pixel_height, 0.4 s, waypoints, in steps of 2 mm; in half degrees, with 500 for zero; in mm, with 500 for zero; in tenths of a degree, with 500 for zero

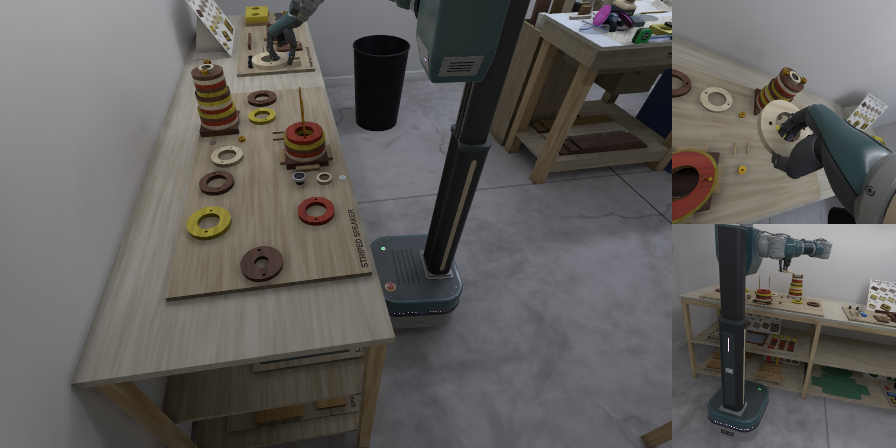R -165 443 1141, -1 100 0, -95 -1 31, 24, tips 15 27 124, 24 66 125, 6 66 125, -10 42 56, -22 42 51. Base. Camera 1584, -1 71 70, 100 1 0

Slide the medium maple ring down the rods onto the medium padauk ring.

R303072569500504499485t501523493i498489497m500488495r500500500l500500500 B500500500
